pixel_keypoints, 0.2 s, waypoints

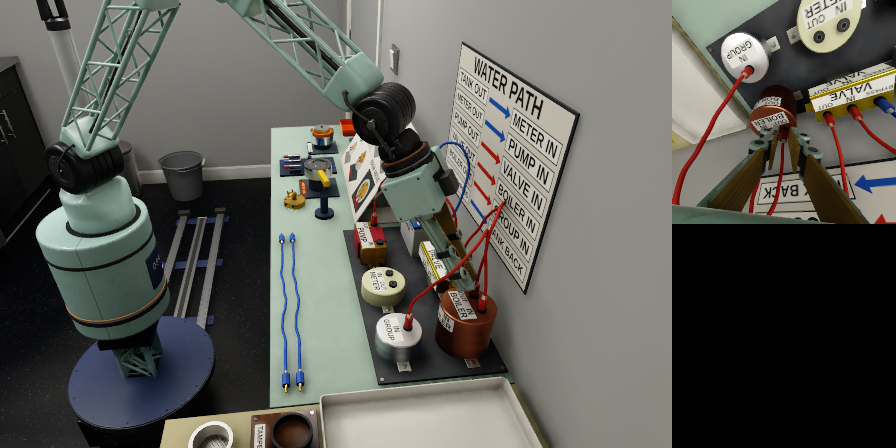R 241 96 864, 48 83 30, 41 -51 76, 20. Camera 701, 0 -84 -55

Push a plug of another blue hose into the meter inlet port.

R592482494616571492620553494
